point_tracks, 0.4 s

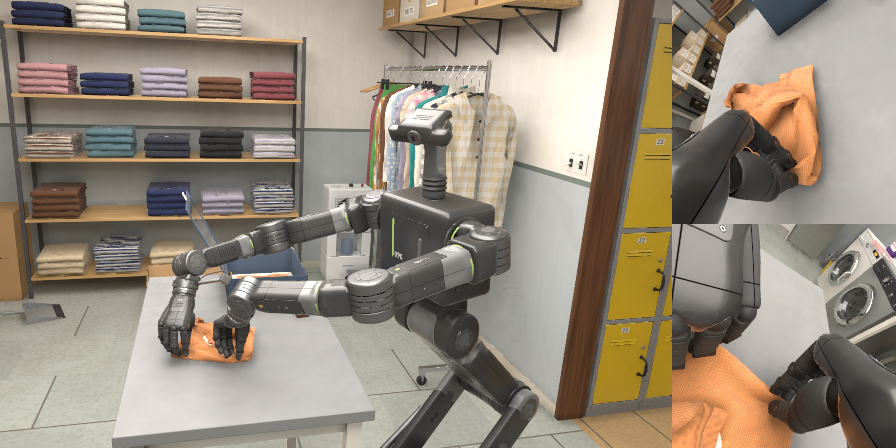R -386 322 1423, -4 96 26, -9 26 -96, 2, tips 14 32 125, 21 48 125, 4 49 126, -13 47 122, -28 49 109. L -251 326 1427, -5 97 25, 48 24 -84, 0, tips 14 -37 126, 21 -51 126, 4 -52 126, -12 -48 122, -27 -49 109. Base. Camera 713, 4 -97 -26
0: (181.1, 306.2, 1.392)
1: (184.3, 348.0, 1.434)
2: (181.3, 352.0, 1.413)
3: (0.014, 0.032, 0.125)
4: (0.021, 0.048, 0.125)
5: (0.004, 0.049, 0.126)
6: (-0.013, 0.047, 0.122)
7: (-0.028, 0.049, 0.109)
10: (236.5, 307.4, 1.397)
11: (237.8, 352.9, 1.419)
12: (235.1, 349.4, 1.436)
13: (0.014, -0.037, 0.126)
14: (0.021, -0.051, 0.126)
15: (0.004, -0.052, 0.126)
16: (-0.012, -0.048, 0.122)
17: (-0.027, -0.049, 0.109)
base: (0.000, 0.000, 0.000)

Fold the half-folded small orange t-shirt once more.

0: (181.0, 307.2, 1.394)
1: (184.1, 349.0, 1.435)
2: (181.4, 352.7, 1.416)
3: (0.018, 0.067, 0.111)
4: (0.019, 0.033, 0.118)
5: (0.005, 0.039, 0.121)
10: (236.5, 308.6, 1.397)
11: (238.0, 354.1, 1.419)
12: (235.3, 350.7, 1.436)
13: (0.018, -0.070, 0.110)
14: (0.020, -0.033, 0.118)
15: (0.005, -0.043, 0.121)
16: (-0.012, -0.047, 0.122)
